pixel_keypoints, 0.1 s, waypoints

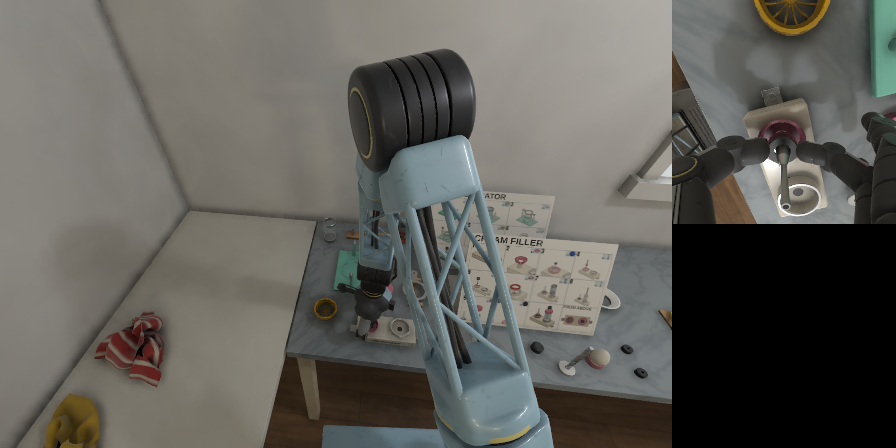R 103 301 944, 2 70 71, 41 -65 64, 26, tips 0 -27 157, 30 95 177, 0 22 159, -30 95 177. Base. Camera 1736, 0 -73 -68

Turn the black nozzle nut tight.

R534614503529650509535639496t500516492i500501499m500474486
